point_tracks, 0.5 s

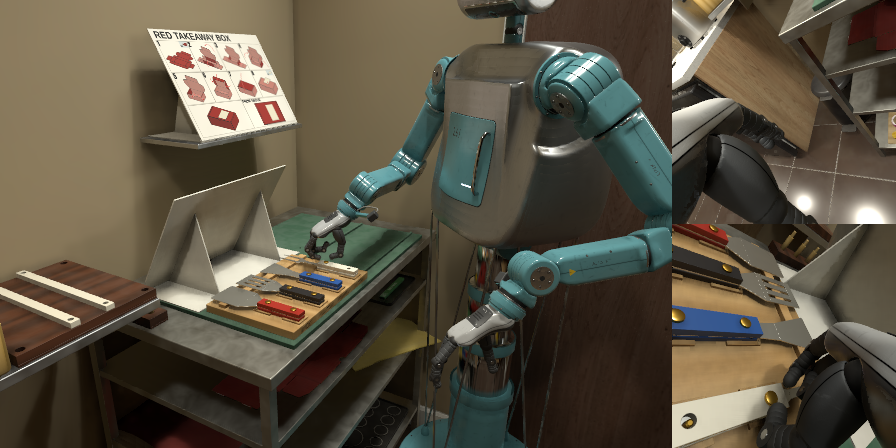R -30 98 1306, -4 95 31, -98 2 -19, 10, tips 17 29 106, 17 65 108, 7 43 74. L 236 273 896, 0 95 32, 96 -8 25, 96, tips 15 12 123, 21 -106 124, 4 -106 125. Base. Camera 1432, 0 -95 -32
0: (325.4, 216.9, 1.268)
1: (329.5, 259.5, 1.309)
2: (318.3, 259.9, 1.303)
3: (0.017, 0.029, 0.106)
4: (0.017, 0.065, 0.108)
5: (0.007, 0.043, 0.074)
10: (469.4, 313.6, 0.857)
11: (491.3, 366.6, 0.911)
12: (434.5, 376.6, 0.881)
13: (0.015, 0.012, 0.123)
14: (0.021, -0.106, 0.124)
15: (0.004, -0.106, 0.125)
base: (0.000, 0.000, 0.000)

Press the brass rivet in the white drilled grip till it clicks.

0: (323.8, 214.6, 1.264)
1: (328.0, 257.0, 1.304)
2: (320.2, 257.6, 1.301)
3: (0.017, 0.034, 0.106)
4: (0.019, 0.056, 0.108)
5: (0.006, 0.044, 0.073)
10: (469.2, 313.8, 0.857)
11: (491.1, 366.7, 0.911)
12: (434.3, 376.8, 0.882)
